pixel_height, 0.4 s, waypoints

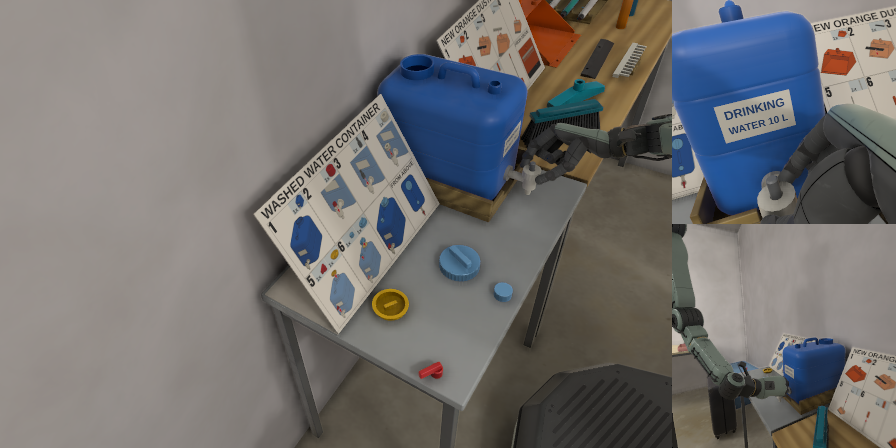R 365 843 953, -74 64 -22, -41 -17 90, 18, tips 19 28 148, 20 80 150, 8 52 81, -14 49 72. Camera 935, -7 71 70, 99 10 0

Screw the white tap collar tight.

R533169092499550511485t502525493i503477492m500500496r500501497
